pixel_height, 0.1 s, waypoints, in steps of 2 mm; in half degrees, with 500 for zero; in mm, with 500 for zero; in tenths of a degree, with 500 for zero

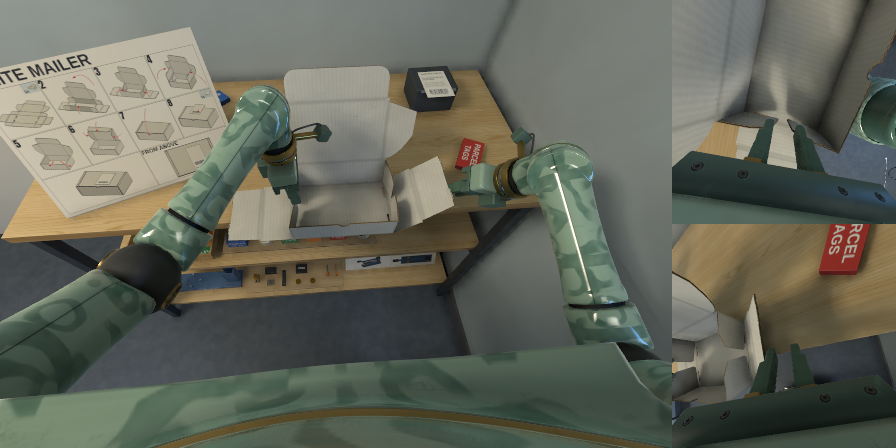R 258 510 391, -36 82 45, 93 37 8, 20. L -89 509 385, 10 99 3, 13 2 -99, 29. Base. Camera 1406, 0 86 51, 100 0 0

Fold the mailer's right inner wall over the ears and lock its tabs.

R454189448500500500500 L295193445499499500501 B500500500
